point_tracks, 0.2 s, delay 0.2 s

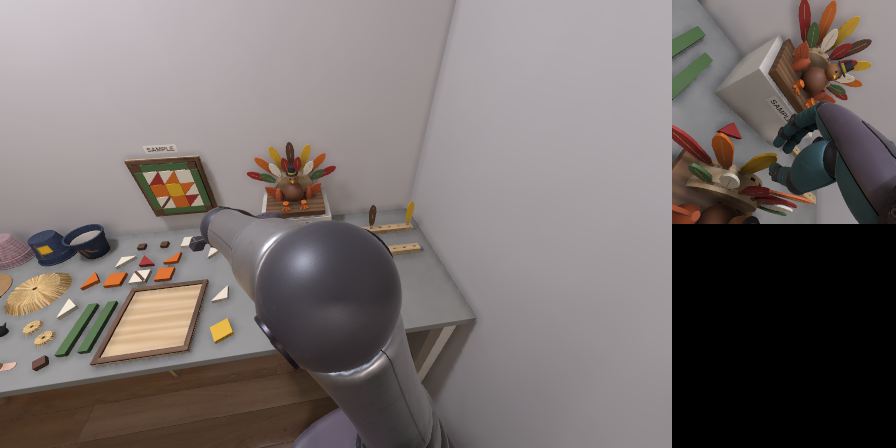R -165 54 687, 34 61 72, -13 -73 67, 19, tips 15 30 124, 23 64 126, 7 64 125, -10 41 65, -22 40 58. Base. Head -20 40. Camera 681, 0 -77 -64
0: (249.6, 215.2, 0.600)
1: (275.0, 248.1, 0.674)
2: (275.5, 237.2, 0.700)
3: (0.015, 0.030, 0.124)
4: (0.023, 0.064, 0.126)
5: (0.007, 0.064, 0.125)
6: (-0.010, 0.041, 0.065)
7: (-0.022, 0.040, 0.058)
base: (0.000, 0.000, 0.000)
head: (-0.342, 0.697)

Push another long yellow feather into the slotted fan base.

0: (283.5, 185.0, 0.606)
1: (303.6, 221.7, 0.679)
2: (302.9, 211.8, 0.706)
3: (0.015, 0.030, 0.125)
6: (-0.010, 0.040, 0.066)
7: (-0.022, 0.040, 0.059)
head: (-0.339, 0.699)
